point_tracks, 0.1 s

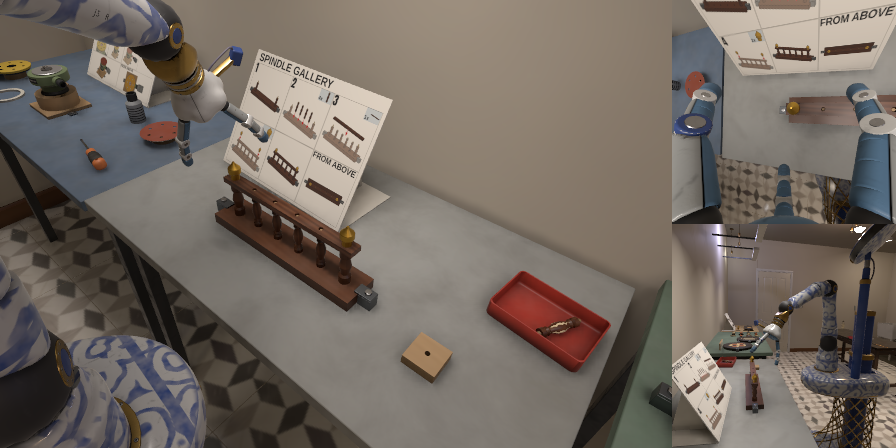R -213 -175 781, 8 29 95, 29 91 -30, 142, tips 0 -82 147, 71 41 146, -71 41 147. Base. Camera 616, 3 -77 -64
0: (193.1, 89.6, 0.666)
1: (210.4, 91.8, 0.805)
2: (228.7, 166.3, 0.757)
3: (0.000, -0.082, 0.147)
4: (0.071, 0.041, 0.146)
5: (-0.071, 0.041, 0.147)
base: (0.000, 0.000, 0.000)

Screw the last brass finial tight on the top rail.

done
